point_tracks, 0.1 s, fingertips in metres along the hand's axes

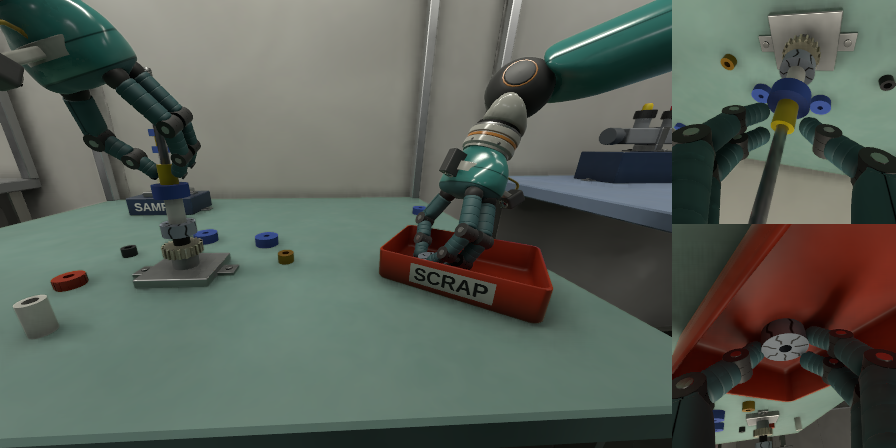R 130 41 328, -43 90 8, 22 20 -96, 30, tips 0 -24 145, 12 25 147, -12 21 146. L -203 -72 287, 22 69 69, -97 14 18, 24, tips 0 22 145, 12 -20 147, -12 -19 147. Base. Head -19 18. Camera 163, 0 -95 -30
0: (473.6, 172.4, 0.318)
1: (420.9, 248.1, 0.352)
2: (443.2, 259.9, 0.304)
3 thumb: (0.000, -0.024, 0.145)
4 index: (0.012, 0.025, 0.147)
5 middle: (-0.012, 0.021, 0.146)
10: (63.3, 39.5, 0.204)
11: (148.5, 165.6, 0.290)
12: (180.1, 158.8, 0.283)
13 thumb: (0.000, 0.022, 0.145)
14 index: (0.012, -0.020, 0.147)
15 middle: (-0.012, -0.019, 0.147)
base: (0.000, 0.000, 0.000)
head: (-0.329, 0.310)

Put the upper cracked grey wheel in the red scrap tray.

0: (473.7, 171.8, 0.317)
1: (420.2, 247.2, 0.353)
2: (444.1, 259.8, 0.302)
3 thumb: (0.000, -0.026, 0.145)
4 index: (0.012, 0.027, 0.147)
5 middle: (-0.012, 0.024, 0.146)
10: (63.7, 39.5, 0.204)
11: (151.3, 165.0, 0.290)
12: (177.4, 159.3, 0.284)
13 thumb: (0.000, 0.018, 0.146)
14 index: (0.012, -0.015, 0.147)
15 middle: (-0.012, -0.013, 0.147)
head: (-0.326, 0.309)
